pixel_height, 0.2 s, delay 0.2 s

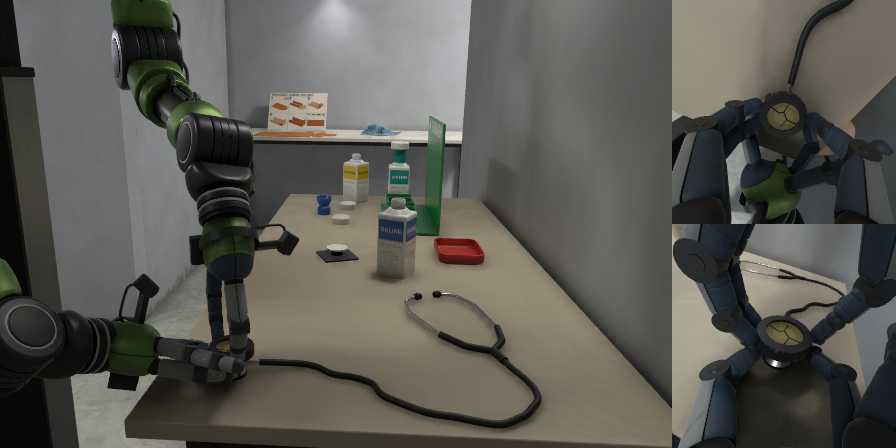R -122 324 594, 94 25 24, 31 -29 -91, 60, tips 0 -21 146, 12 103 128, -12 11 142. L -122 300 595, 0 100 0, 35 0 -94, 48, tips 0 33 146, 12 -32 147, -12 -32 146. Base. Camera 344, 0 25 97, 100 -1 0

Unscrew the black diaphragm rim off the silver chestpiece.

R231359019500500500485t500517494i500500500m500480490 L231334051500557500514t500508500i500491500m500492500 B500500500
